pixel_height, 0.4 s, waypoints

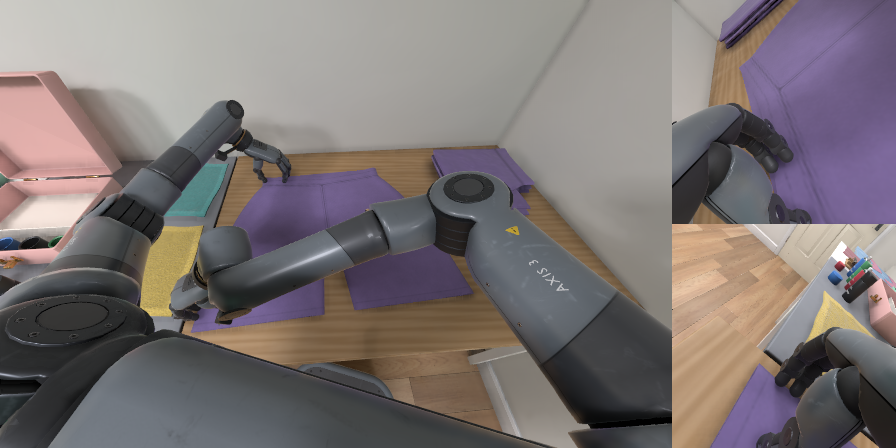R -275 500 153, -1 100 0, -99 -1 -13, 47, tips 17 15 124, 26 78 124, 6 79 125, -15 79 121. L -207 498 584, 1 100 3, -99 1 -13, 48, tips 17 -15 123, 26 -79 125, 6 -79 125, -16 -80 121. Base. Head 14 52. Camera 517, 0 79 62, 100 0 0

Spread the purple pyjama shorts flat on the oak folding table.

R210309015500500502501t500499500i500499501r500500500 L274178015501500501501t500501500i500500500m500501500r500500500 B500500500 E500500
